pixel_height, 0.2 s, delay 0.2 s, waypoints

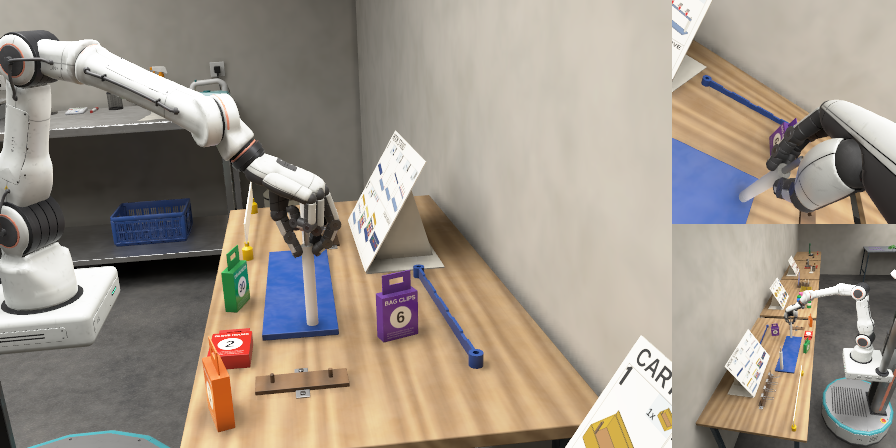R -83 432 1213, 4 100 1, 100 -4 -3, 9, tips 14 53 176, 38 76 178, 16 89 178, -14 59 88, -30 58 80. Base. Camera 616, -2 31 95, 100 5 0

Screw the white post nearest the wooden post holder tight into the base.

R304244184500500501491t514517494i493499497m492484496r500500500l501500498 B500500500
